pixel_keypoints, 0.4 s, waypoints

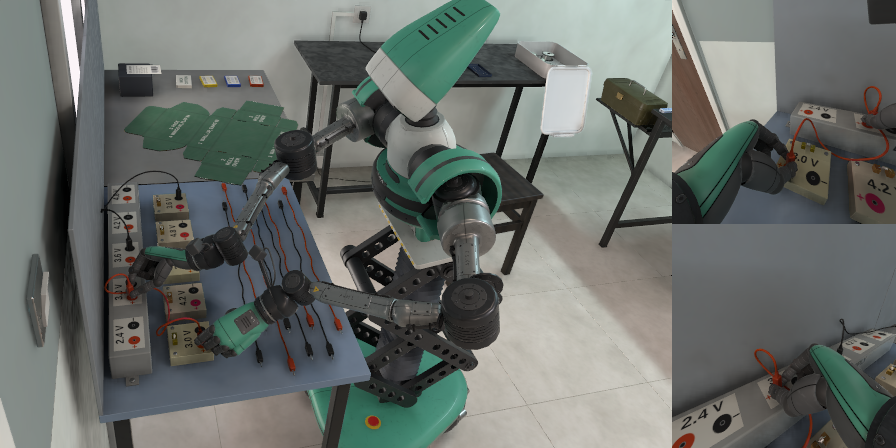R -415 137 1268, -60 80 3, -77 -59 24, 0, tips 26 39 122, 16 57 125, 7 45 63, -10 43 56, -22 42 51. L -260 229 1224, -65 42 63, 53 -34 78, 0, tips 22 -39 122, 18 -59 126, 6 -45 63, -11 -43 56, -22 -42 50. Base. Camera 972, 12 -81 -58

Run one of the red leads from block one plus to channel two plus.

R332528499301602500294593500t494530484i507466480m500500500r500500500l500500500 L402645504373671504366678504t498487495i500518493m500500499r500500500l501501500 B500500500
